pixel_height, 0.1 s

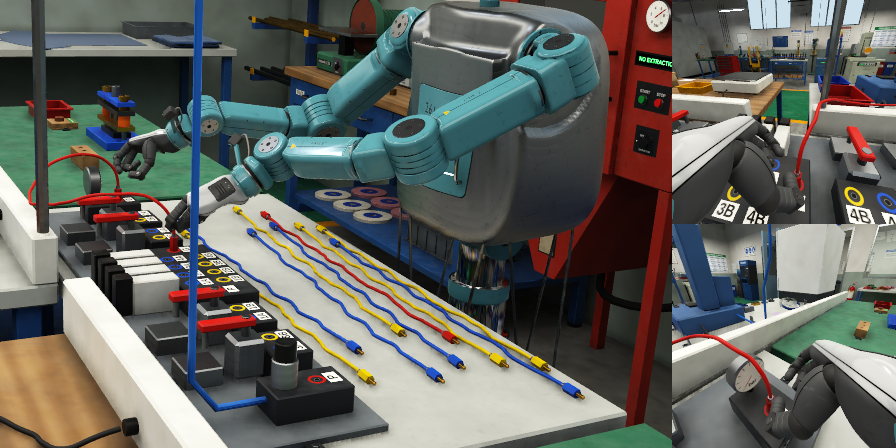R -428 533 2115, -44 76 -47, -74 0 68, 17, tips 17 25 107, 17 69 107, 7 44 74. L -254 534 1767, -55 77 34, 53 0 85, 16, tips 17 -25 107, 17 -69 108, 6 -43 74. Base. Camera 633, 2 28 96, 100 -6 0

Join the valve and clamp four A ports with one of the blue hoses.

R130162129500500500499t500500500i500500500m500500500 L189215127500500500501t500500500i500500500m500500500 B500500500
